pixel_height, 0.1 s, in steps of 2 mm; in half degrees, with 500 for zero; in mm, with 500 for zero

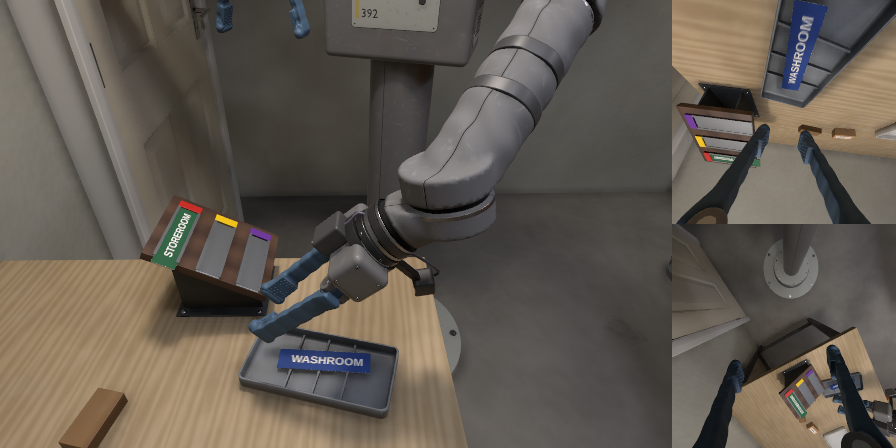R -120 160 749, 0 100 0, 93 0 -36, 124. L -84 391 365, -73 68 6, -8 0 -100, 45. Camera 1316, -1 59 81, 100 2 0

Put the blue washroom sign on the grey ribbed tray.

R261026578 L269290477500501500500
